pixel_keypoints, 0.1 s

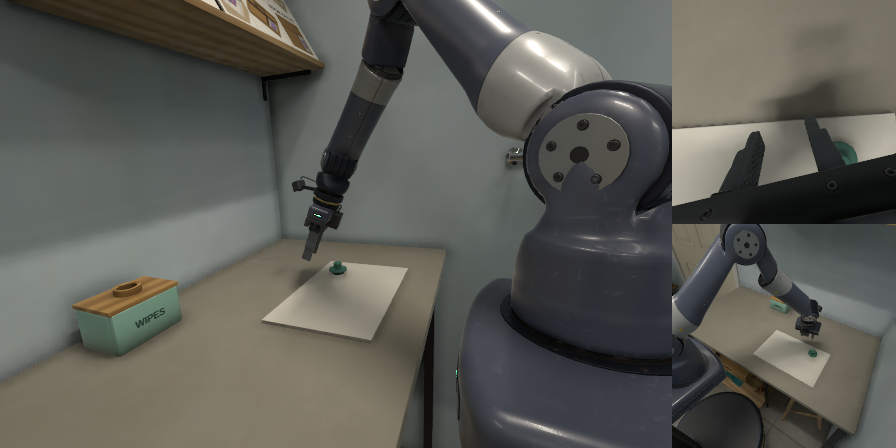R -61 65 780, -31 91 28, 20 -23 95, 44. Base. Camera 321, -5 -97 -23

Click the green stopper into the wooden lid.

R507472535489545535494533532 B500500500
